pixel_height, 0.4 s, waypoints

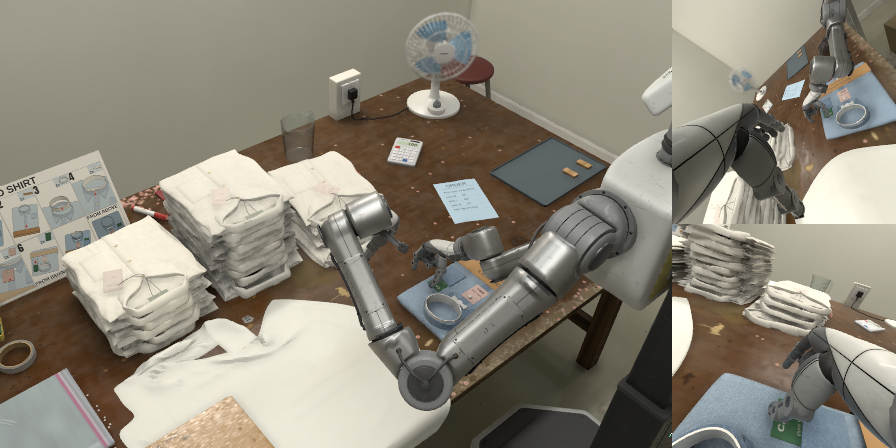R 250 1330 1322, -33 94 -12, -54 -8 84, 37, tips 13 14 134, 17 87 136, 7 47 80, -11 44 71. L 96 1031 1108, -19 97 14, -48 3 -88, 104, tips 9 10 133, 25 -112 135, 6 -113 135, -11 -113 131. Base. Camera 1373, 0 65 76, 100 0 0

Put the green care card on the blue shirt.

R424272044500500500501t500499500i500500500m500500500r500500499 L376248342t500500500i500500500m500500500r500500500
